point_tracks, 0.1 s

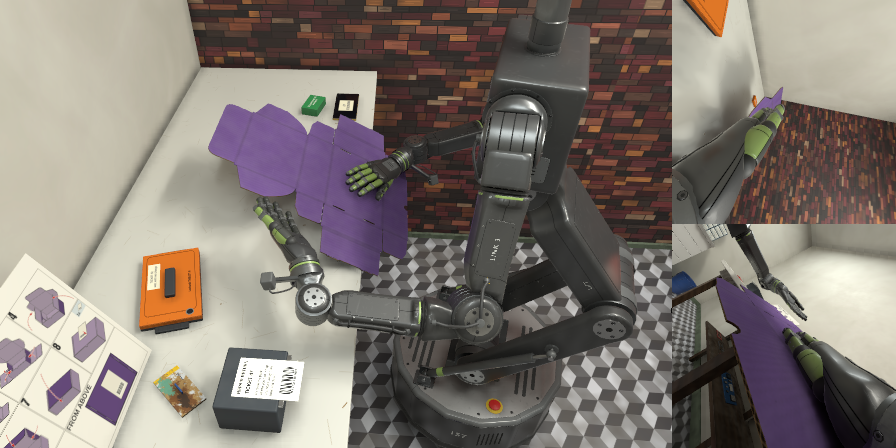R 69 -64 1487, -68 71 20, -32 -3 -95, 30, tips 57 104 74, 26 144 97, 4 153 102, -17 145 97, -40 123 85. L -79 -57 1086, 23 -97 6, 69 12 -72, 30, tips 55 -104 75, 27 -143 97, 5 -153 102, -17 -145 98, -40 -123 85. Base. Camera 1711, -2 -73 -68
0: (391.4, 166.9, 1.463)
1: (363.0, 200.0, 1.511)
2: (357.9, 198.7, 1.463)
3: (0.057, 0.104, 0.074)
4: (0.026, 0.144, 0.097)
5: (0.004, 0.153, 0.102)
6: (-0.017, 0.145, 0.097)
7: (-0.040, 0.123, 0.085)
10: (280.4, 253.4, 1.079)
11: (302.9, 195.0, 1.068)
12: (286.8, 193.0, 1.104)
13: (0.055, -0.104, 0.075)
14: (0.027, -0.143, 0.097)
15: (0.005, -0.153, 0.102)
16: (-0.017, -0.145, 0.098)
17: (-0.040, -0.123, 0.085)
base: (0.000, 0.000, 0.000)

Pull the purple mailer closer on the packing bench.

0: (392.4, 170.2, 1.471)
1: (359.3, 199.4, 1.512)
2: (355.9, 197.7, 1.464)
3: (0.057, 0.104, 0.075)
4: (0.026, 0.143, 0.097)
6: (-0.017, 0.144, 0.098)
7: (-0.040, 0.122, 0.086)
10: (280.4, 253.4, 1.079)
11: (302.8, 195.0, 1.068)
12: (286.8, 193.1, 1.104)
15: (0.005, -0.154, 0.102)
16: (-0.017, -0.145, 0.097)
